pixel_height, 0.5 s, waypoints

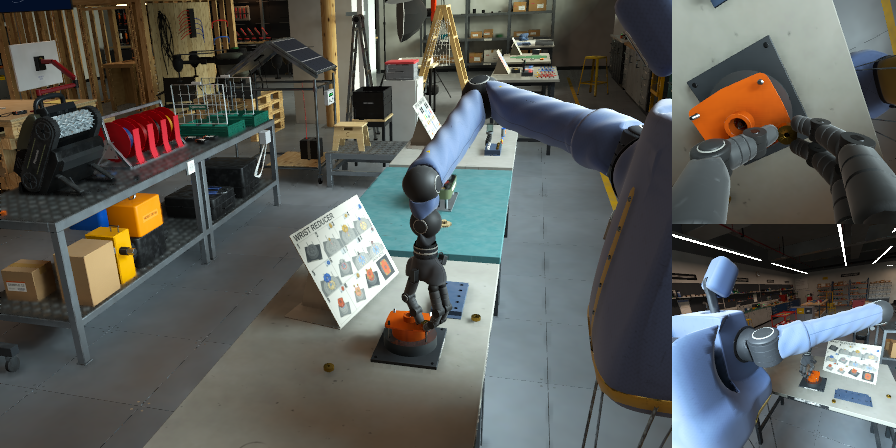R 191 768 1404, 0 100 0, 68 0 -73, 14, tips 0 -19 176, 15 17 177, -15 18 177. Base. Camera 871, -2 33 94, 100 5 0

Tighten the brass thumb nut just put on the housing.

R425319103500604500486t500507498i500495499m500494498 B500500500
